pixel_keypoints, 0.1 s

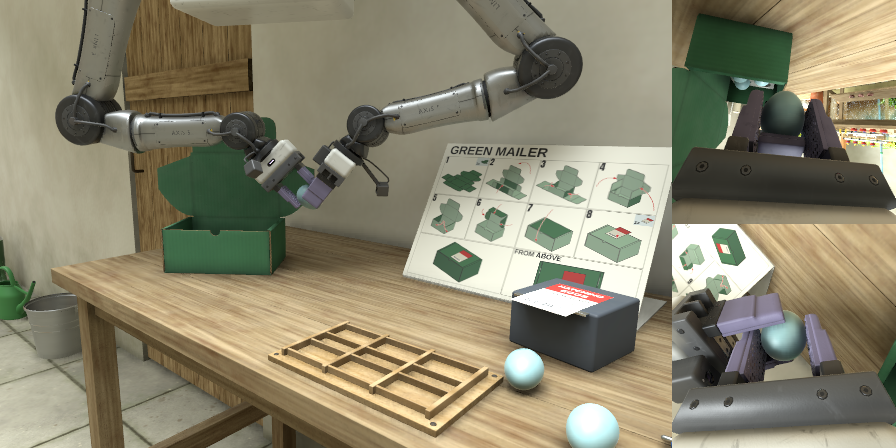R -62 -62 1005, 70 71 7, -71 68 19, 42. L -43 -55 1005, -61 77 20, -9 18 -98, 41. Base. Camera 291, 0 -98 -18

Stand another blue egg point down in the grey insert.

R426388500478438501459467500 L515385500476461492480454507 B500500500
